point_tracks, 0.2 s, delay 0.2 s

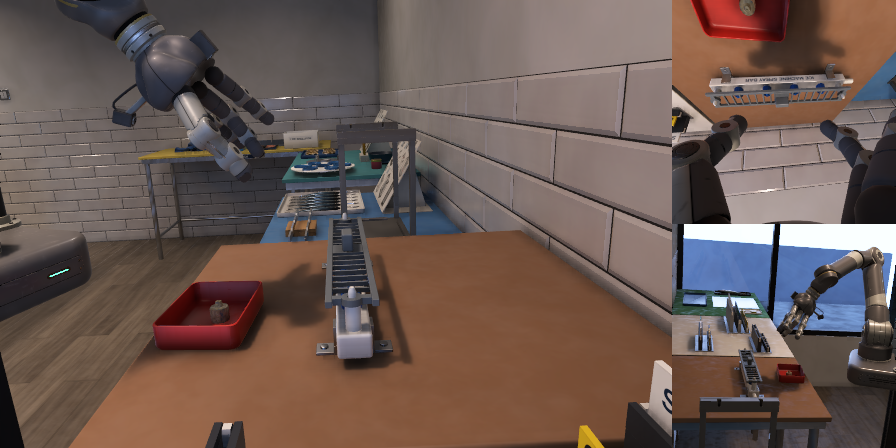R -124 -96 662, 63 72 29, -1 -37 93, 94, tips 0 -60 176, 30 125 157, 0 58 178, -30 125 157. Camera 296, -5 -97 -25
0: (181.1, 82.5, 0.627)
1: (236.9, 163.7, 0.609)
2: (250.6, 143.9, 0.715)
3: (0.000, -0.060, 0.176)
4: (0.030, 0.125, 0.157)
5: (0.000, 0.058, 0.178)
6: (-0.030, 0.125, 0.157)

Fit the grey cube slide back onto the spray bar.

done
